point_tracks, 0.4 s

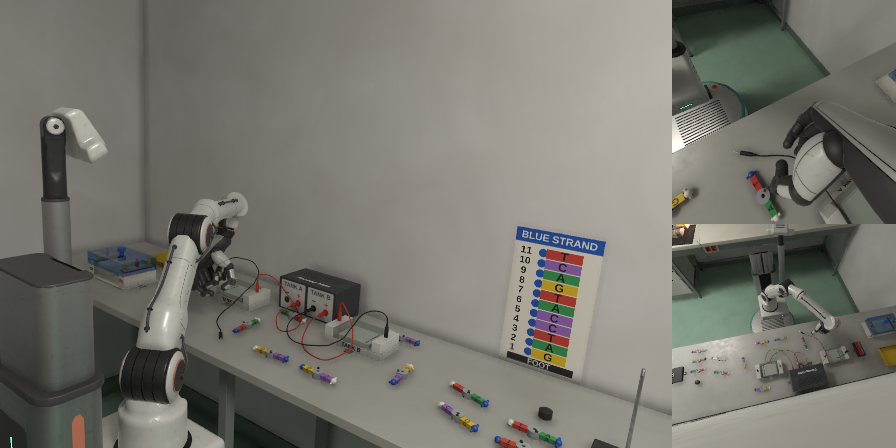R -382 229 1712, 35 93 -10, -93 36 9, 12, tips 24 43 154, 25 91 157, 9 62 105, -14 57 93, -30 55 84. Base. Camera 720, 7 -98 -21
0: (206.2, 258.6, 1.724)
1: (222.5, 291.4, 1.711)
2: (213.7, 294.7, 1.714)
3: (0.024, 0.043, 0.154)
4: (0.025, 0.091, 0.157)
5: (0.009, 0.062, 0.105)
6: (-0.014, 0.057, 0.093)
7: (-0.030, 0.055, 0.084)
base: (0.000, 0.000, 0.000)

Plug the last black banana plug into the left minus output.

0: (218.5, 267.6, 1.708)
1: (225.4, 304.3, 1.691)
2: (215.7, 305.1, 1.690)
4: (0.025, 0.090, 0.157)
5: (0.008, 0.062, 0.105)
7: (-0.030, 0.056, 0.084)
